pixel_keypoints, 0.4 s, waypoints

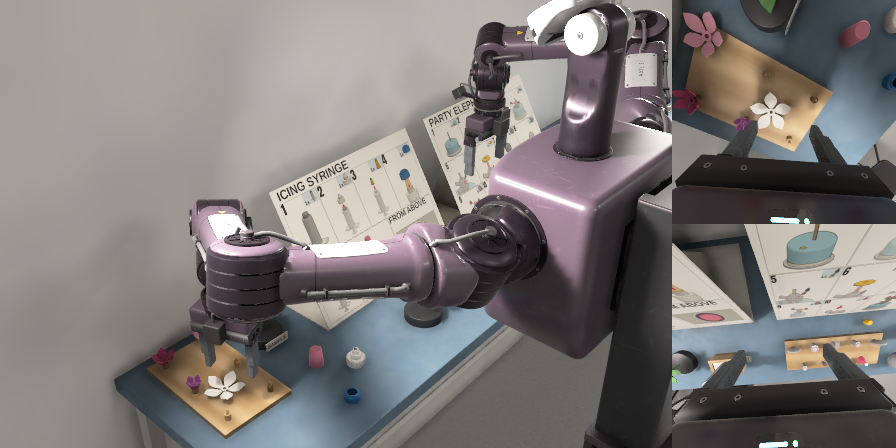R 342 -144 1675, 3 87 50, 70 -38 61, 110. L -182 243 1267, 3 87 50, 92 17 -35, 74. Base. Camera 922, -3 -87 -50

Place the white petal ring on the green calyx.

R650332500630419500662392500 L377626518404723511366694523 B500500500
